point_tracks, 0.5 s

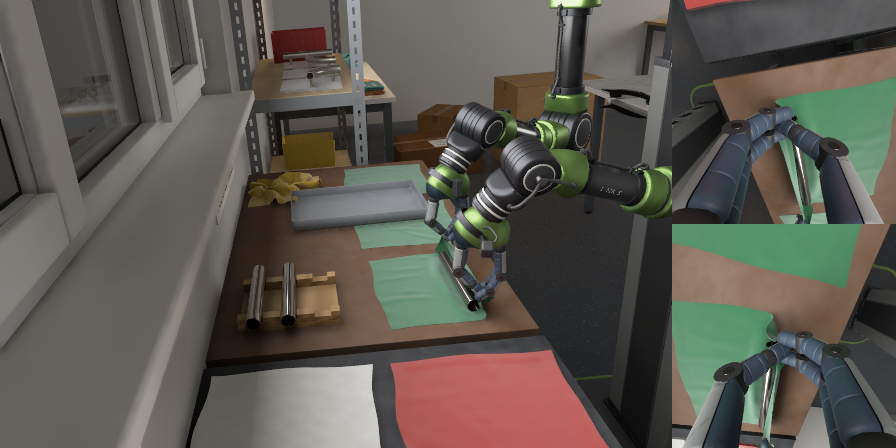R 232 23 1228, 7 92 39, 94 -19 28, 0, tips 0 -1 141, 12 2 144, -12 1 144. L 247 114 1014, 7 92 39, -98 -1 21, 0, tips 0 -1 142, 12 1 145, -12 1 145. Base. Camera 1370, -7 -92 -39
0: (446.7, 179.6, 1.181)
1: (442.1, 235.0, 1.225)
2: (450.7, 233.2, 1.231)
3: (0.000, -0.001, 0.141)
4: (0.012, 0.002, 0.144)
5: (-0.012, 0.001, 0.144)
10: (480.4, 225.4, 0.967)
11: (472.6, 289.0, 1.016)
12: (484.5, 289.5, 1.012)
13: (0.000, -0.001, 0.142)
14: (0.012, 0.001, 0.145)
15: (-0.012, 0.001, 0.145)
base: (0.000, 0.000, 0.000)

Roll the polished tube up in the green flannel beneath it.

0: (435.9, 181.9, 1.183)
1: (431.6, 237.2, 1.227)
2: (440.2, 235.4, 1.233)
3: (0.000, 0.017, 0.129)
4: (0.012, -0.014, 0.135)
5: (-0.012, -0.014, 0.135)
10: (467.2, 228.4, 0.966)
11: (460.0, 291.9, 1.015)
12: (471.9, 292.4, 1.011)
13: (0.000, -0.024, 0.127)
14: (0.012, 0.020, 0.133)
15: (-0.012, 0.019, 0.133)
